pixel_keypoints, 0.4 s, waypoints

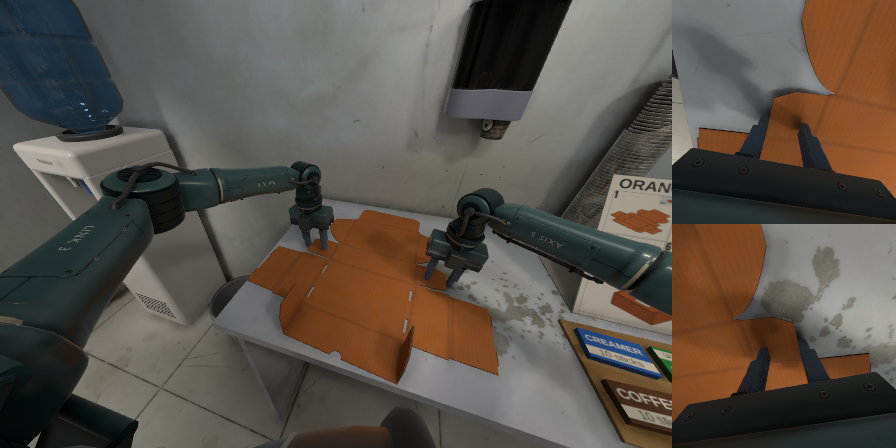R 251 132 547, -9 79 60, 92 31 -26, 41. L -58 58 651, 8 83 54, 92 15 -36, 41. Base. Head 15 35. Camera 447, 0 -82 -58

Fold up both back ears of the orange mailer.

R620511477588563479610574483 L476464473491523477474518473 B500500500
